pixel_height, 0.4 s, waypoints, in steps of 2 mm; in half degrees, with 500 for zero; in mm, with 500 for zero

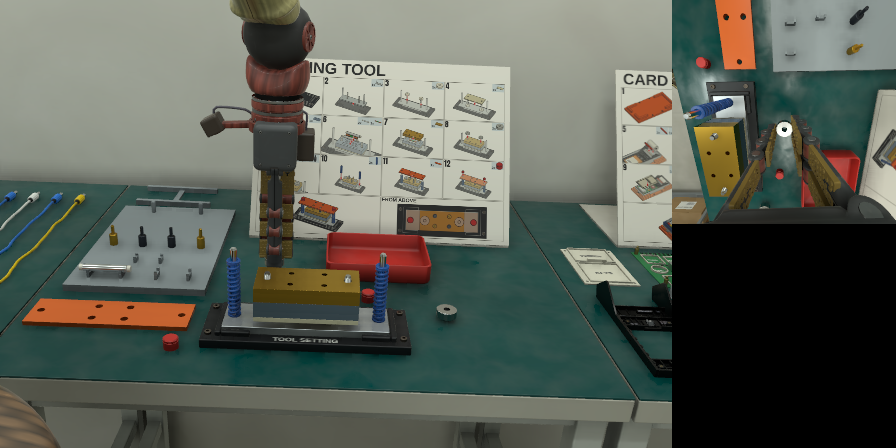R -65 379 807, -1 100 -1, -2 1 100, 23. Camera 1246, 2 39 92, 100 -4 0

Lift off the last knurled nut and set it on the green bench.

R274274412502503499493
